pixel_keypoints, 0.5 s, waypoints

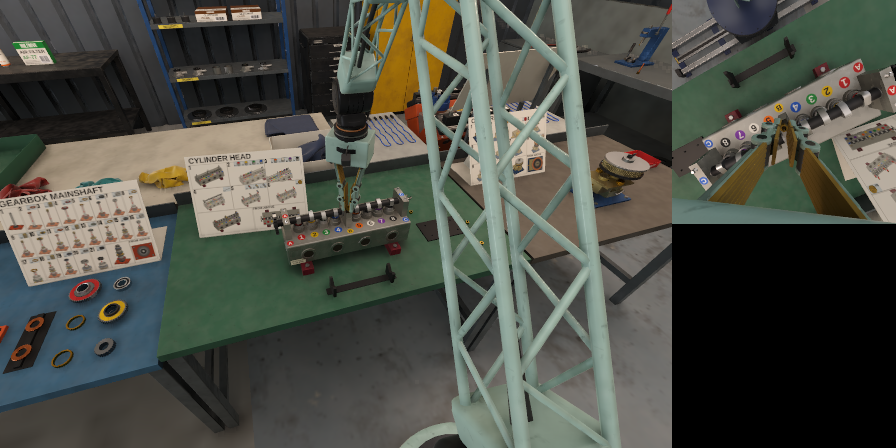R 40 -66 954, 0 73 68, -95 -22 24, 12. Base. Head -16 43. Camera 1621, 0 -73 -68

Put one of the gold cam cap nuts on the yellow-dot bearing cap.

R513420501513471498510465504 B500500500
